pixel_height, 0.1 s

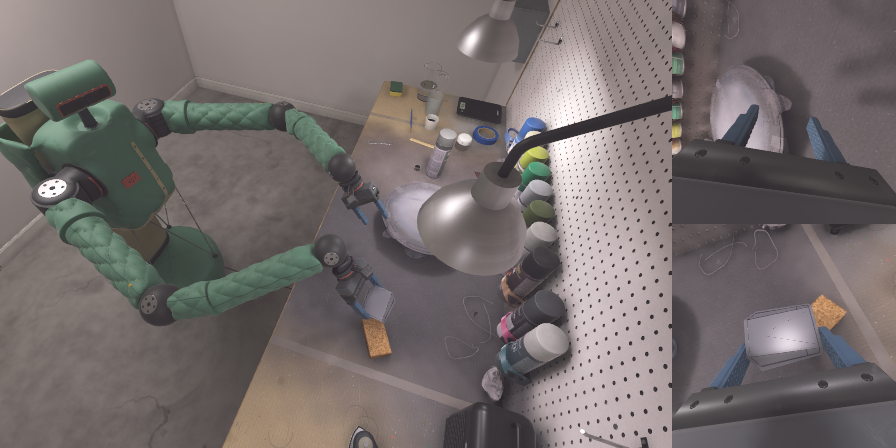R 146 892 407, 60 73 -33, -43 -5 -90, 93. L 170 865 689, 57 76 -31, -76 64 16, 68. Camera 985, 4 80 61, 100 -5 0

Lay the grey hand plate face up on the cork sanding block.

R372304088501519499490 L375217110508495497500
